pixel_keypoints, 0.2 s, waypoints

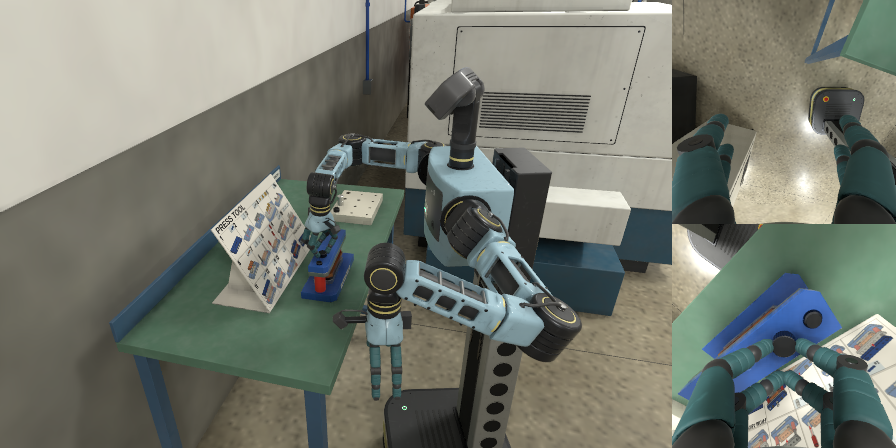R -52 76 1425, -4 84 54, -80 30 -53, 19, tips 19 -17 130, 19 18 131, -19 5 126, -19 -5 126. L 89 269 888, 3 88 47, -1 -47 88, 112, tips 19 66 131, 19 -66 131, -19 -66 131, -19 66 131. Base. Camera 1738, -3 -88 -47

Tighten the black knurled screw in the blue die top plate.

R484486500489534495482535509t500518493i500471486m500485492r500515492 L547634500 B500500500
